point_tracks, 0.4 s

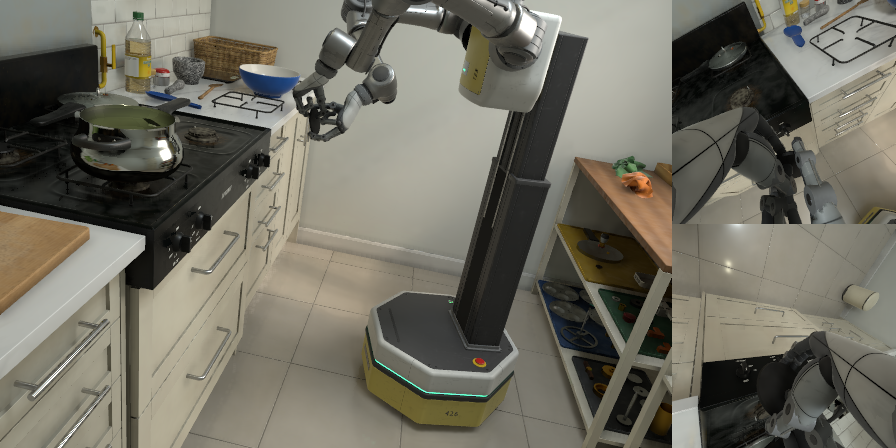R -62 -303 1660, -95 4 30, -7 94 -33, 76, tips 11 3 134, 26 95 136, 7 95 136, -11 46 62. L -69 -314 1656, 14 84 52, 98 -5 -18, 0, tips 17 -36 123, 20 -54 123, 7 -48 68, -11 -47 60. Base. Camera 1408, 15 -90 -40
0: (353.1, 117.3, 1.625)
1: (315.4, 106.9, 1.677)
2: (312.7, 135.3, 1.644)
3: (0.011, 0.003, 0.134)
4: (0.026, 0.095, 0.136)
5: (0.007, 0.095, 0.136)
6: (-0.011, 0.046, 0.062)
10: (304.9, 77.3, 1.593)
11: (315.0, 116.6, 1.654)
12: (308.4, 117.2, 1.658)
13: (0.017, -0.036, 0.123)
14: (0.020, -0.054, 0.123)
15: (0.007, -0.048, 0.068)
16: (-0.011, -0.047, 0.060)
base: (0.000, 0.000, 0.000)

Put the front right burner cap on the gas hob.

0: (354.1, 110.6, 1.617)
1: (316.1, 102.4, 1.666)
2: (313.8, 126.4, 1.639)
3: (0.009, 0.011, 0.134)
4: (0.026, 0.092, 0.136)
5: (0.007, 0.093, 0.135)
6: (-0.011, 0.045, 0.062)
10: (305.6, 69.6, 1.585)
11: (315.8, 109.5, 1.646)
12: (309.2, 110.1, 1.649)
13: (0.017, -0.041, 0.121)
14: (0.021, -0.048, 0.120)
16: (-0.011, -0.046, 0.060)
